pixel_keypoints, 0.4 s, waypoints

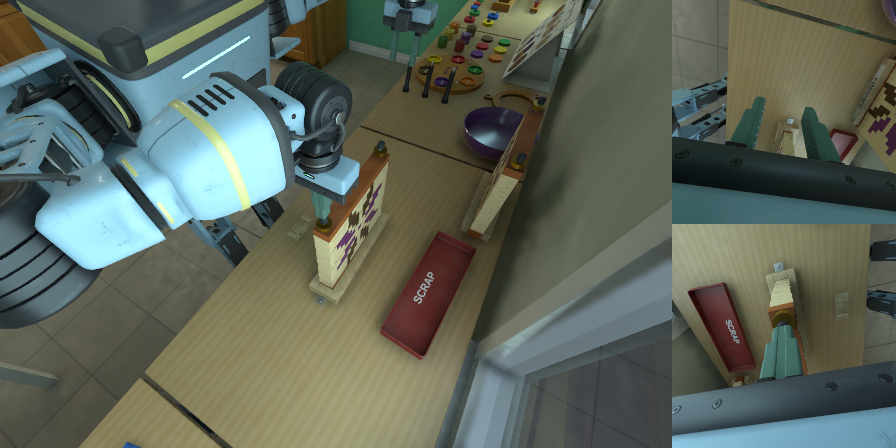R -23 -24 529, 2 57 82, -85 -42 31, 0. L 170 -423 778, 2 58 81, 86 41 -31, 42. Base. Camera 733, -2 -58 -81

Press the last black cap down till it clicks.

R482408519 L574169500 B500500500
